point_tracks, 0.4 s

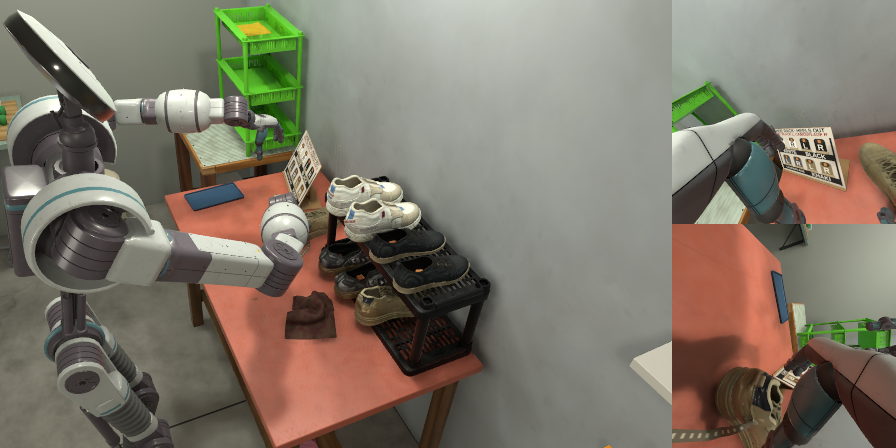R -152 -31 2141, 49 29 82, -66 -49 57, 119, tips 22 -12 152, 30 126 155, 6 128 154. L -246 -286 2149, 3 69 72, -53 63 -57, 98, tips 21 1 153, 30 -117 155, 6 -117 155. Base. Camera 1399, 7 -79 -61
0: (275.1, 204.3, 2.042)
1: (305.8, 223.8, 2.101)
2: (282.2, 205.7, 2.180)
3: (0.022, -0.012, 0.152)
4: (0.030, 0.126, 0.155)
5: (0.006, 0.128, 0.154)
10: (264.5, 119.1, 2.062)
11: (258.8, 154.6, 2.115)
12: (277.7, 137.0, 2.183)
13: (0.021, 0.001, 0.153)
14: (0.030, -0.117, 0.155)
15: (0.006, -0.117, 0.155)
base: (0.000, 0.000, 0.000)

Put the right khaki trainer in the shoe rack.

0: (284.8, 209.2, 2.090)
1: (314.4, 228.2, 2.150)
2: (291.2, 210.3, 2.228)
3: (0.022, -0.009, 0.153)
4: (0.030, 0.128, 0.154)
5: (0.006, 0.127, 0.154)
10: (264.6, 119.1, 2.064)
11: (259.0, 154.6, 2.116)
12: (277.8, 137.2, 2.184)
14: (0.030, -0.116, 0.155)
